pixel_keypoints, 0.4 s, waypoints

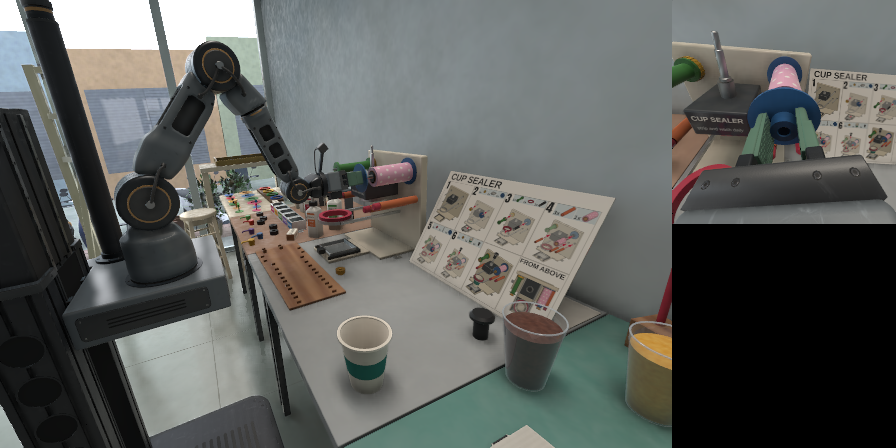R 58 -134 941, 91 -20 37, 38 1 -92, 29. Base. Camera 452, -7 -95 -32

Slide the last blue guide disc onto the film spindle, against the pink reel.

R487440507521432502527429512 B500500500
